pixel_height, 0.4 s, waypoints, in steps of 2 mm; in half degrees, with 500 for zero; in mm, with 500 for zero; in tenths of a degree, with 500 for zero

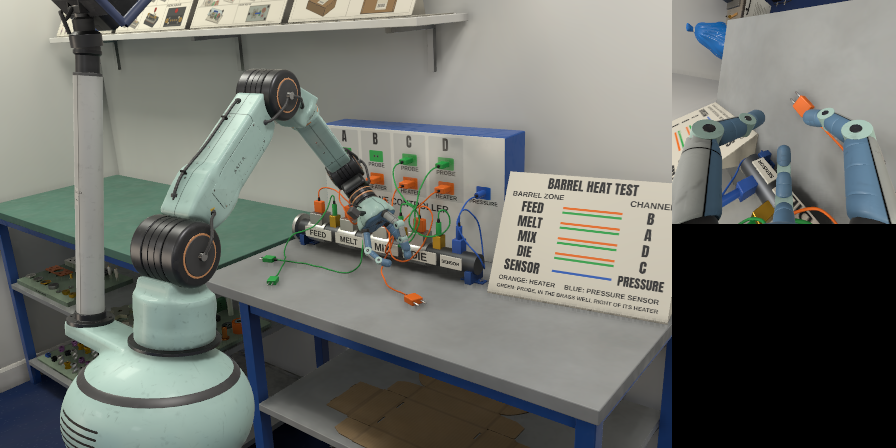R 111 537 1451, 45 68 -58, -35 73 58, 50, tips 0 -33 146, 29 17 146, -28 16 147. Base. Camera 1443, -2 30 95, 100 7 0

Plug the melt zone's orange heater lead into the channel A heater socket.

R409289415492512503499t500501501i500500500m500500500
